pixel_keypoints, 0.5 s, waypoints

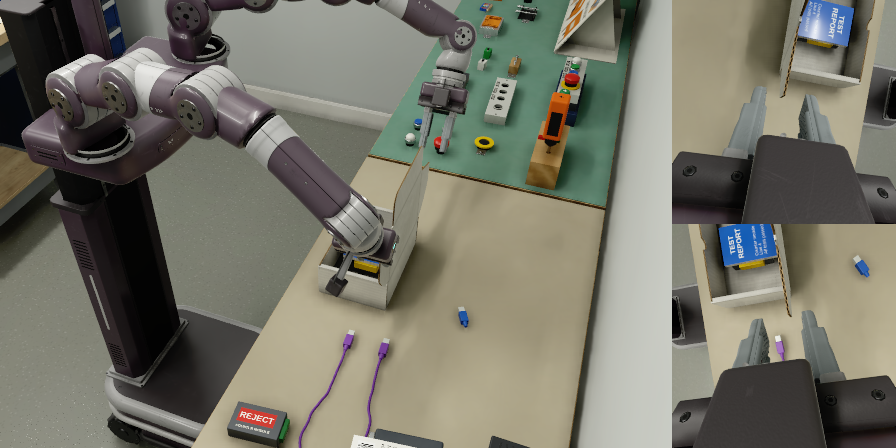R 67 53 1193, 20 26 94, 93 24 -27, 34. L 205 -167 1446, -20 97 15, -94 -24 26, 34. Base. Camera 1059, 0 -75 -66

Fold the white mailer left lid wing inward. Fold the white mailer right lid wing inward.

R535529546532547542560558542 L602329505577409504602417504 B500500500
